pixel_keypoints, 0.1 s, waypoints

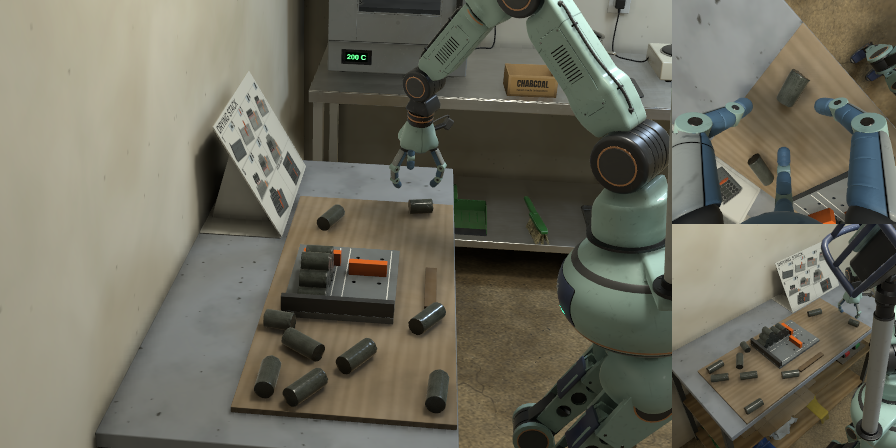R 184 -113 2210, -4 80 60, 10 60 -79, 79, tips 0 -48 147, 41 24 147, -41 24 147. Base. Camera 993, 2 -90 -44

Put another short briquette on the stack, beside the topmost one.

R587373519579418520587456519t500500500i500500500m500500500 B500500500
